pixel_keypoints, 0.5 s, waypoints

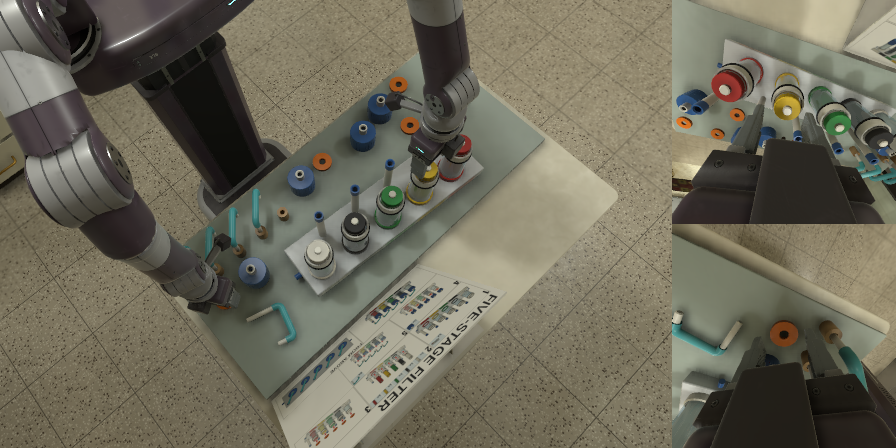R -242 152 974, 4 33 94, -97 -21 12, 58. L 179 -124 902, 4 32 95, -67 71 -21, 55. Base. Camera 1854, -4 -32 -95

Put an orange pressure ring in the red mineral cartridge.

R366590500401614500366601500 L591290551571365543593323546 B500500500
